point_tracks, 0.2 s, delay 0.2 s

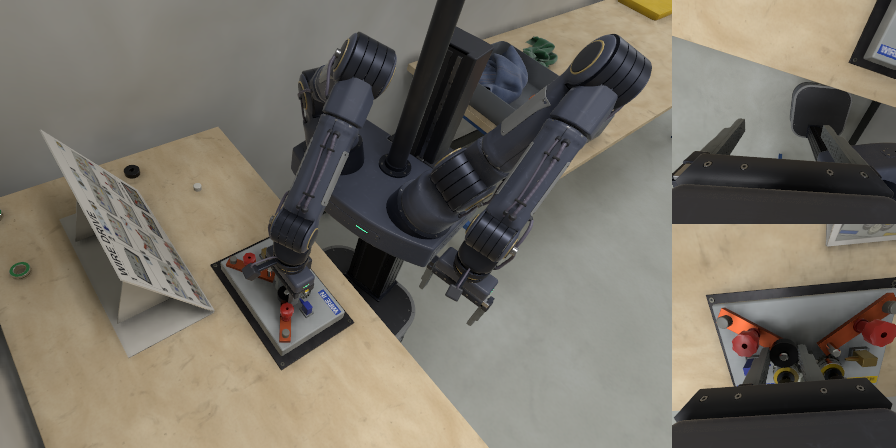R -108 150 998, -15 62 77, -60 -67 43, 39. L 234 161 953, -14 63 77, -75 -58 33, 110. Base. Camera 1791, 15 -63 -77
0: (289.4, 260.9, 0.905)
1: (293.2, 301.7, 0.985)
2: (278.2, 281.7, 1.010)
10: (468.1, 268.2, 0.861)
11: (421.8, 280.5, 0.974)
12: (473.3, 319.8, 0.932)
base: (0.000, 0.000, 0.000)

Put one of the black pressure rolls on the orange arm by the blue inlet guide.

0: (289.5, 262.5, 0.910)
1: (294.6, 304.7, 0.987)
2: (277.1, 281.5, 1.017)
